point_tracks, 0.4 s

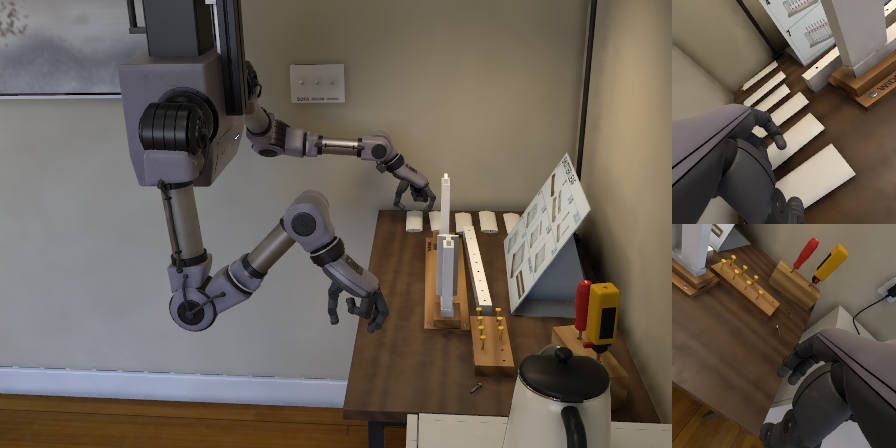R 33 181 1410, -10 94 34, 99 13 -7, 54, tips 15 12 124, 24 81 126, 5 81 125, -11 40 66, -27 38 59. L 234 -45 2238, 3 93 37, -99 -2 13, 36, tips 15 -12 113, 24 -81 114, 5 -43 74, -11 -40 66, -27 -38 59. Base. Camera 853, -3 -93 -37
0: (360.0, 261.0, 1.370)
1: (333.1, 317.0, 1.413)
2: (372.3, 322.8, 1.408)
3: (0.015, 0.012, 0.124)
4: (0.024, 0.081, 0.126)
5: (0.005, 0.081, 0.125)
6: (-0.011, 0.040, 0.066)
7: (-0.027, 0.038, 0.059)
10: (413.9, 169.5, 2.193)
11: (404.3, 207.9, 2.241)
12: (423.1, 208.1, 2.234)
13: (0.015, -0.012, 0.113)
14: (0.024, -0.081, 0.114)
15: (0.005, -0.043, 0.074)
16: (-0.011, -0.040, 0.066)
17: (-0.027, -0.038, 0.059)
base: (0.000, 0.000, 0.000)

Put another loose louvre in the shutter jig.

0: (360.0, 261.0, 1.370)
1: (333.2, 317.0, 1.413)
2: (372.3, 322.7, 1.408)
4: (0.024, 0.082, 0.126)
5: (0.005, 0.082, 0.125)
10: (413.8, 171.7, 2.195)
11: (404.2, 210.0, 2.244)
12: (423.0, 210.2, 2.237)
13: (0.015, -0.011, 0.113)
14: (0.025, -0.081, 0.114)
15: (0.005, -0.043, 0.073)
17: (-0.028, -0.037, 0.059)
